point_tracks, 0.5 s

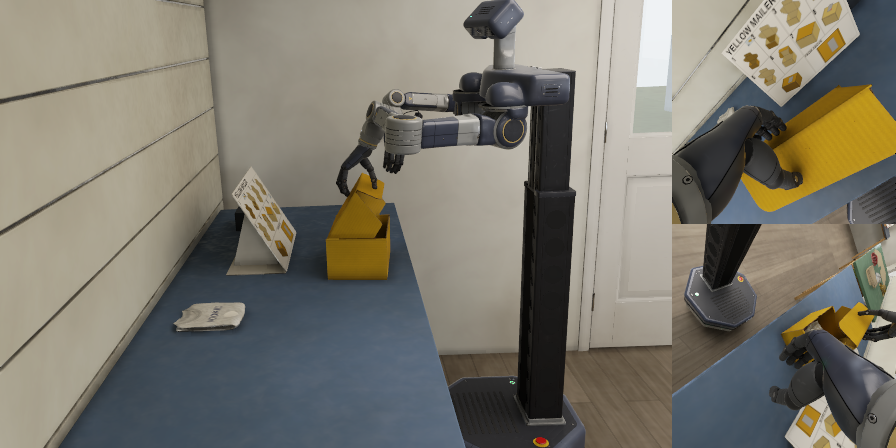R 202 -207 2332, -23 86 46, 25 51 -83, 44, tips 15 18 124, 21 76 126, 4 77 125, -12 77 121, -28 79 109. L 75 -110 1996, 25 94 25, 96 -21 -19, 71, tips 15 -3 124, 21 -89 126, 4 -89 125, -13 -87 122, -28 -89 109. Base. Camera 728, -4 -96 -29
0: (400.2, 134.5, 2.277)
1: (388.3, 161.5, 2.358)
2: (394.0, 169.1, 2.306)
3: (0.015, 0.018, 0.124)
4: (0.021, 0.076, 0.126)
5: (0.004, 0.077, 0.125)
6: (-0.012, 0.077, 0.121)
7: (-0.028, 0.079, 0.109)
10: (349.7, 149.7, 1.966)
11: (373.6, 184.1, 1.988)
12: (345.0, 190.5, 2.005)
13: (0.015, -0.003, 0.124)
14: (0.021, -0.089, 0.126)
15: (0.004, -0.089, 0.125)
16: (-0.013, -0.087, 0.122)
17: (-0.028, -0.089, 0.109)
base: (0.000, 0.000, 0.000)

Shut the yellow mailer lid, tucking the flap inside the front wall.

0: (400.0, 134.5, 2.277)
1: (388.2, 161.5, 2.358)
2: (393.8, 169.2, 2.306)
5: (0.004, 0.076, 0.125)
10: (356.3, 151.9, 1.965)
11: (370.6, 189.9, 1.994)
12: (347.0, 190.9, 2.004)
13: (0.016, -0.010, 0.125)
